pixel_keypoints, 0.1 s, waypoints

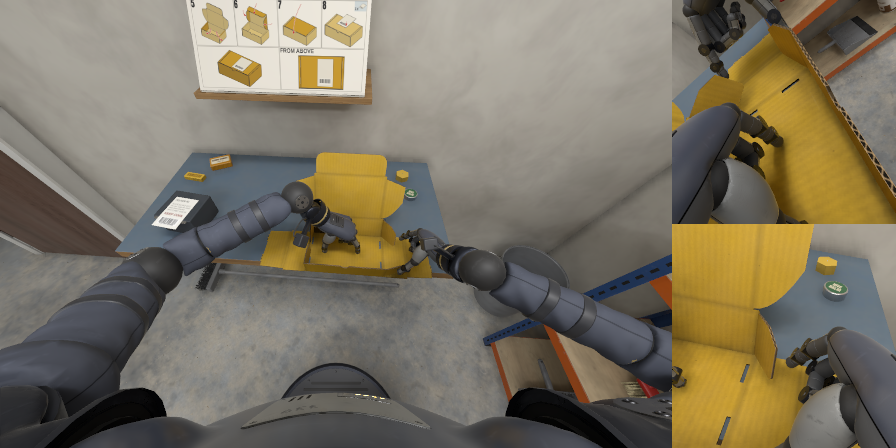R 179 79 619, -48 43 76, 21 -79 58, 62, tips 14 -6 124, 15 98 126, 6 44 74, -10 40 66, -22 39 59. L 16 75 662, 1 62 79, -100 -3 3, 55, tips 15 1 125, 15 -94 126, 6 -44 63, -10 -42 56, -22 -41 51. Base. Head 0 52. Camera 1433, 0 -62 -79

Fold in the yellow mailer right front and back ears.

R582505524549550525549516515t501501500i500499499m500500500r500500500l500500499 L504504517492539514515541515t499499500i500499500m500500502r500500503l500500501 B500500500 E504499
